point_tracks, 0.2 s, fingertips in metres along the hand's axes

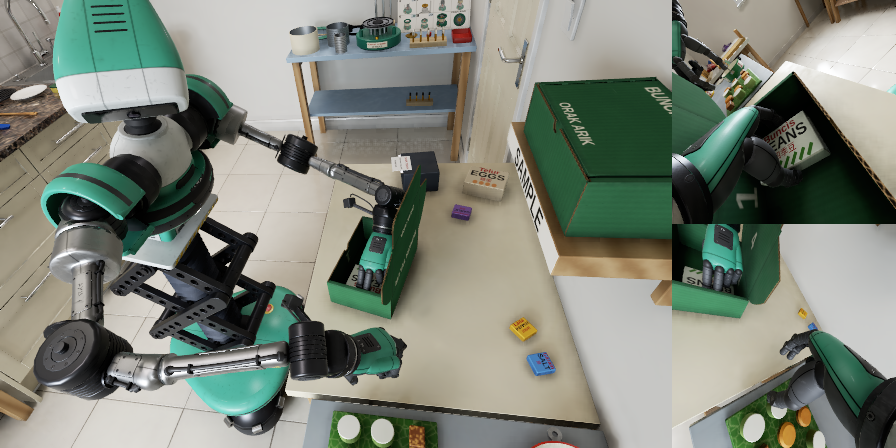R 65 257 675, 10 72 69, 86 -42 31, 62, tips 15 8 125, 23 85 125, 6 85 125, -10 40 66, -21 39 59. L 89 147 941, 8 78 62, 41 -59 69, 69, tips 15 -4 124, 23 -89 125, 6 -88 125, -10 -42 56, -22 -42 51. Base. Camera 784, -11 -72 -69
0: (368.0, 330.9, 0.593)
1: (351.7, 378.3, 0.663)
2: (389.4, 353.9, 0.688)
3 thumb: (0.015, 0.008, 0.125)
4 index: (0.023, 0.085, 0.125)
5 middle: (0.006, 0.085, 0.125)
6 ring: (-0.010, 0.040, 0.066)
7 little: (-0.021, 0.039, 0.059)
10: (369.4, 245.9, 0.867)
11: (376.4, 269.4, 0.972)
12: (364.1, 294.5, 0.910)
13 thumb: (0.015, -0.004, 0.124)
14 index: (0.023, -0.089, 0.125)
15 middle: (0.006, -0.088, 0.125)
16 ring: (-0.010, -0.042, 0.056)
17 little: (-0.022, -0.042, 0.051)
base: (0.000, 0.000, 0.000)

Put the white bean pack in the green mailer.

0: (368.6, 331.2, 0.593)
1: (352.2, 378.5, 0.663)
2: (389.9, 354.1, 0.688)
3 thumb: (0.015, 0.008, 0.124)
4 index: (0.023, 0.085, 0.126)
5 middle: (0.006, 0.086, 0.125)
7 little: (-0.021, 0.038, 0.058)
10: (369.7, 246.9, 0.869)
11: (375.5, 272.2, 0.969)
12: (365.3, 293.0, 0.918)
13 thumb: (0.015, -0.012, 0.124)
14 index: (0.023, -0.084, 0.125)
15 middle: (0.006, -0.084, 0.125)
17 little: (-0.022, -0.041, 0.051)
